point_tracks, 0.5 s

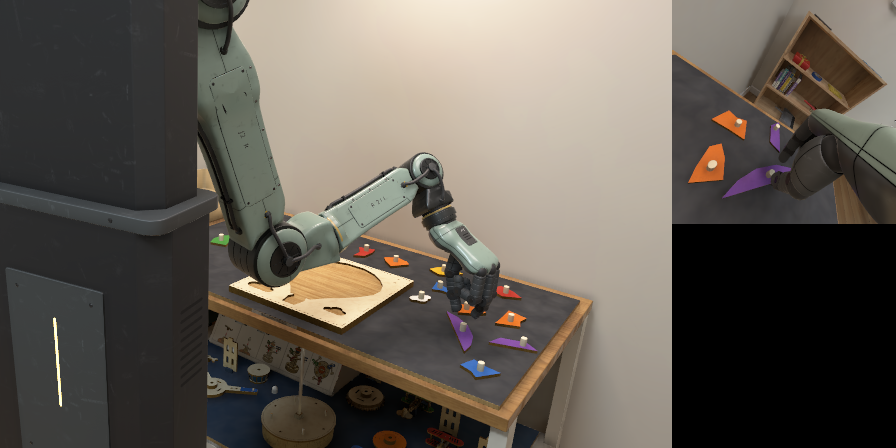R 245 155 1204, -7 95 32, 78 25 -57, 8, tips 19 37 149, 21 75 150, 8 52 90, -13 48 80. Base. Camera 579, 8 -94 -32
0: (474.8, 245.6, 1.166)
1: (459.0, 303.1, 1.212)
2: (472.3, 308.0, 1.196)
3: (0.019, 0.037, 0.149)
4: (0.021, 0.075, 0.150)
5: (0.008, 0.052, 0.090)
6: (-0.013, 0.048, 0.080)
base: (0.000, 0.000, 0.000)

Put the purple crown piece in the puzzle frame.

0: (472.7, 259.4, 1.174)
1: (457.0, 316.0, 1.220)
2: (470.4, 321.1, 1.204)
4: (0.021, 0.076, 0.150)
